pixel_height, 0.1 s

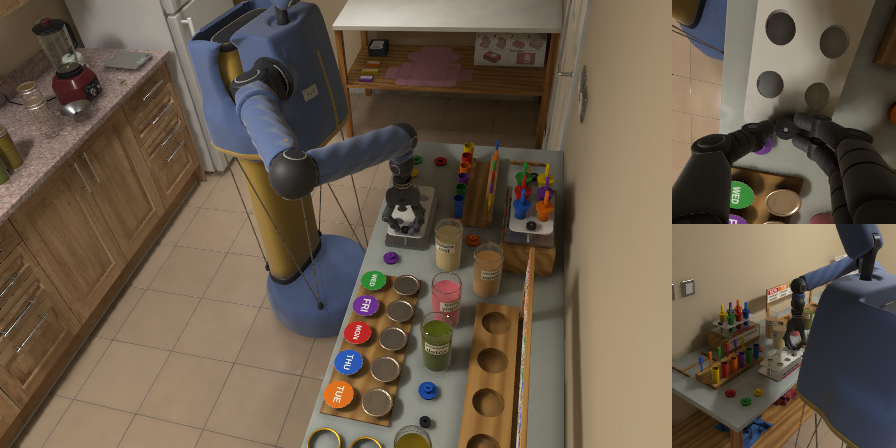R 80 1309 1376, 0 100 0, 99 0 -12, 24, tips 0 -24 177, 15 22 178, -15 22 178. Base. Camera 1397, -8 68 73, 99 11 0

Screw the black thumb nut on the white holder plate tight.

R403226087500453500504t500499500i500501500m500503500 B500500500
